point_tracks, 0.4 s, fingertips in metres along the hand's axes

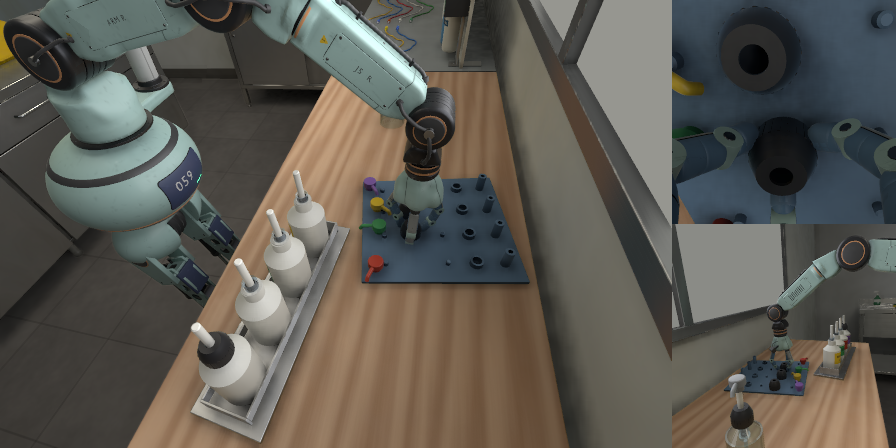R 160 9 690, 5 69 72, 71 48 -51, 36, tips 0 -27 146, 22 13 146, -23 13 146. Base. Camera 556, -10 -67 -73
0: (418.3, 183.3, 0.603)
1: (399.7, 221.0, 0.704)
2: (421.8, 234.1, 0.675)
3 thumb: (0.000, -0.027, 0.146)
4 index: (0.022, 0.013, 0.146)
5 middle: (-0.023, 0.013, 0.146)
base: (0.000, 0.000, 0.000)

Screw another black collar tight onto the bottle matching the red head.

0: (410.8, 162.2, 0.551)
1: (393.9, 210.0, 0.645)
2: (414.2, 216.1, 0.630)
3 thumb: (0.000, -0.017, 0.143)
4 index: (0.011, 0.005, 0.141)
5 middle: (-0.011, 0.007, 0.142)
